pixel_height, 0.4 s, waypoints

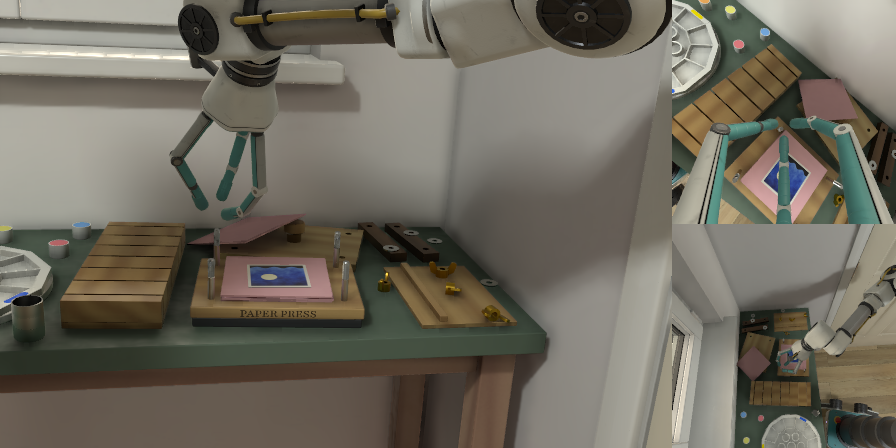R -135 267 912, -23 86 45, 93 5 37, 22, tips 0 -17 199, 15 8 200, -15 9 200. Base. Camera 380, 2 30 95, 100 -5 0

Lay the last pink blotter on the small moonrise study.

R251194114481549560501t500500501i500500500m500500500
